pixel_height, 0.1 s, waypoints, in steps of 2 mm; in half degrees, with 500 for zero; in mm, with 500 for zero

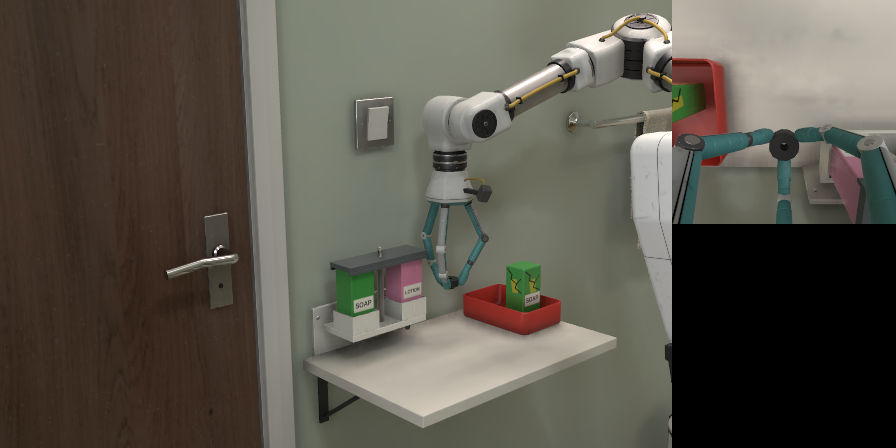R 191 444 1468, 0 100 0, -99 0 -14, 26, tips 0 -19 199, 17 10 199, -17 10 199. Camera 1351, -1 22 98, 100 3 0

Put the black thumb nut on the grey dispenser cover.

R444245488500474500485t500510497i487492495m513492495
